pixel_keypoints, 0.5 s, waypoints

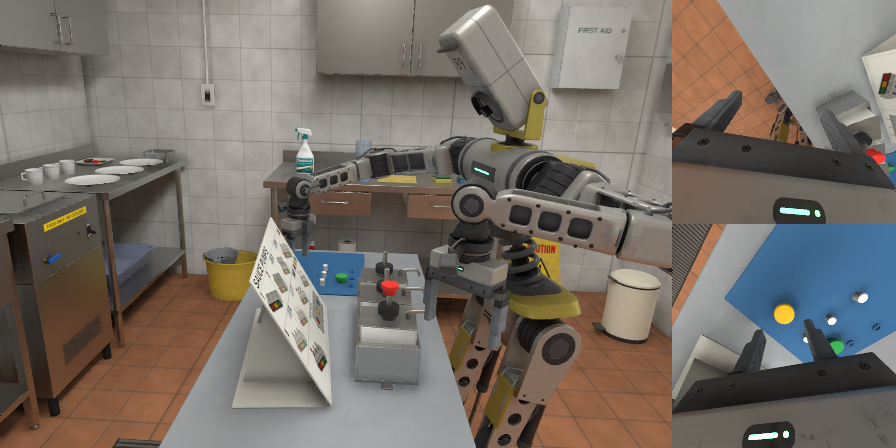R -113 95 1455, -3 96 28, 57 -21 79, 54. L 202 165 775, -3 96 28, -67 -23 70, 110. Base. Camera 607, 2 -96 -29

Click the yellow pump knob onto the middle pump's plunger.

R462522514 L630547500 B500500500
